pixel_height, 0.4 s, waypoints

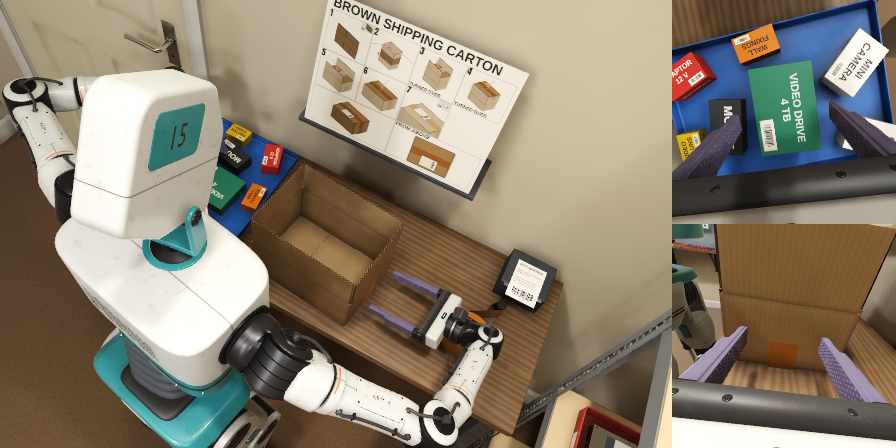R 232 1201 569, -80 24 55, 56 0 83, 100. L -236 1182 913, 19 97 -13, -54 0 -84, 122. Base. Camera 1293, 8 84 53, 100 -9 0

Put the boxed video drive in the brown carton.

R386292091500500500500 L209182028502501502500 B500500500
